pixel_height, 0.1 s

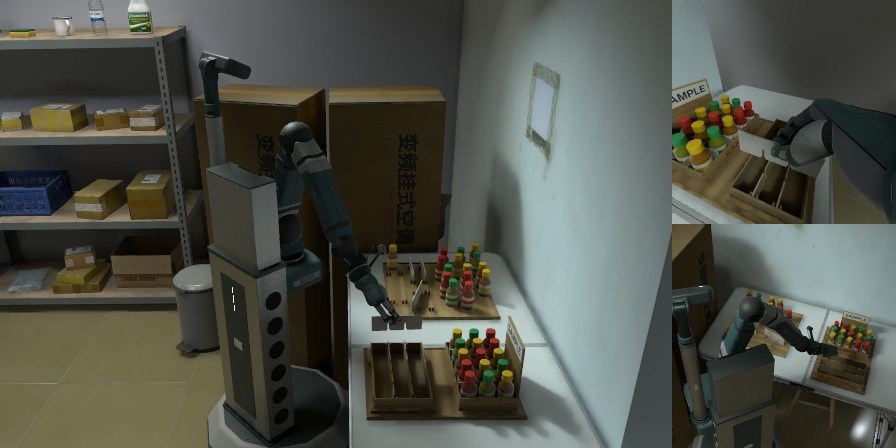R 146 902 1378, 60 80 -7, -1 -8 -100, 0, tips 16 41 124, 22 54 125, 4 53 125. Base. Camera 1063, -1 41 91, 100 2 0

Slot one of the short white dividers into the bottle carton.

R394316162500500500500t502513496i499492497m501496498 B516500488
